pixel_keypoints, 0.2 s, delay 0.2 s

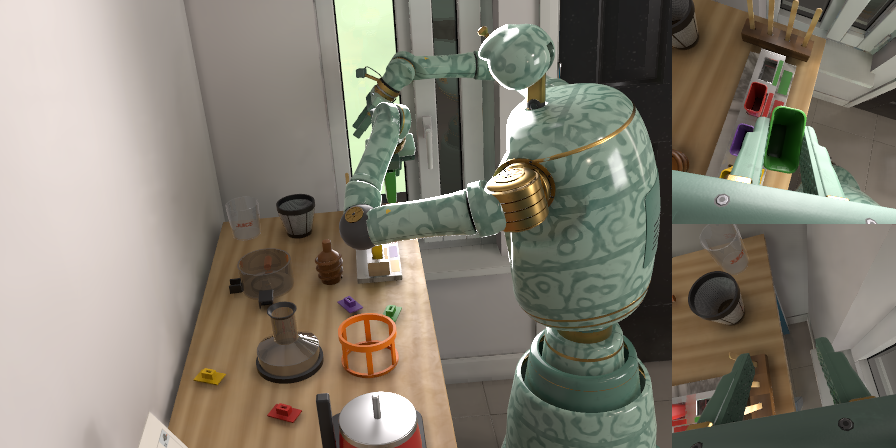R 61 -265 2249, -56 73 38, -1 -46 89, 57. L 130 -128 1973, 4 48 88, 99 -13 3, 27. Base. Camera 1040, -10 -88 -46

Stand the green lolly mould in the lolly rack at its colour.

R546306500 L551394547560431544544433545 B500500500
